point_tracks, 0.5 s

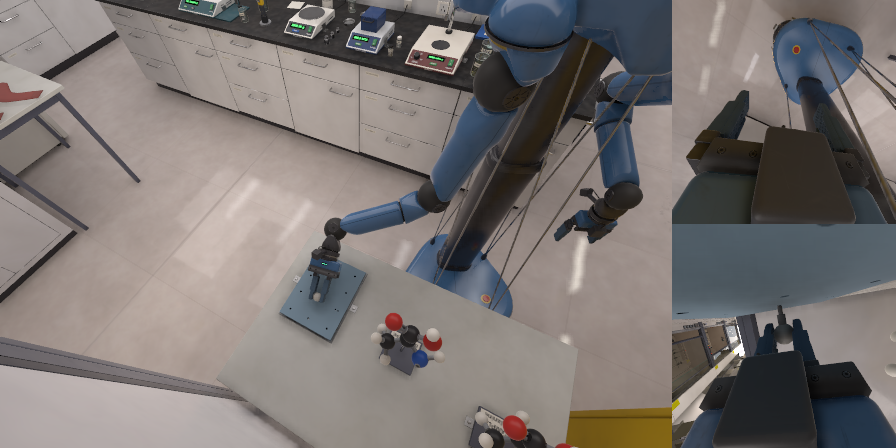R -60 231 977, -26 96 -8, 95 24 -22, 25. L 795 44 1025, 6 54 84, -99 -7 12, 94. Base. Camera 1002, -6 -53 -84
0: (326.2, 259.2, 0.987)
1: (309.6, 293.8, 0.982)
2: (322.9, 298.0, 0.972)
10: (597.4, 216.3, 0.924)
11: (555.4, 235.0, 1.032)
12: (592.4, 237.5, 1.019)
base: (0.000, 0.000, 0.000)

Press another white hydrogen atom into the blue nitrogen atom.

0: (325.3, 269.7, 0.927)
1: (321.9, 310.2, 0.918)
2: (328.3, 310.6, 0.913)
